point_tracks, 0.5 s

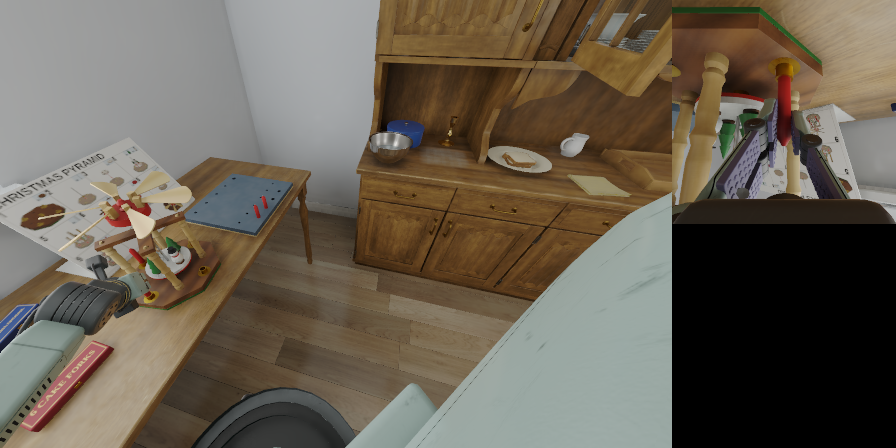R -508 154 571, -44 9 89, -80 42 -44, 13. Base. Head -35 43. Camera 594, 0 -73 -68
0: (115.5, 292.4, 0.464)
1: (143.2, 280.3, 0.578)
2: (128.1, 287.1, 0.563)
base: (0.000, 0.000, 0.000)
head: (-0.605, 0.750)

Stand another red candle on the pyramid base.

0: (118.3, 294.6, 0.469)
1: (144.2, 282.6, 0.583)
2: (131.2, 288.5, 0.570)
